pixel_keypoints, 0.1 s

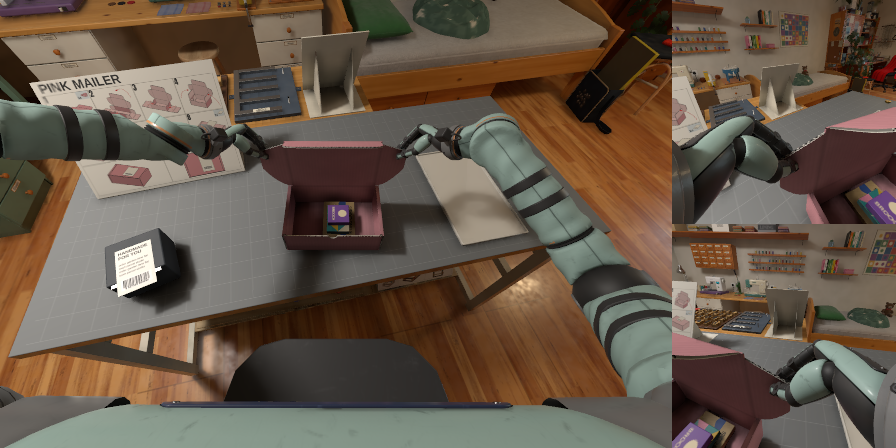R 147 -162 624, -67 38 63, 1 -85 53, 0, tips 13 33 104, 18 43 106, 4 44 104. L -163 -163 624, 67 39 63, -1 85 -52, 0, tips 13 -33 104, 19 -43 105, 4 -43 105. Base. Head 0 55. Camera 625, 0 -54 -84

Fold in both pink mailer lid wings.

R611345499t503524488i498482491m500494496 L380344499t503475488i498516492m500508495 B500500500
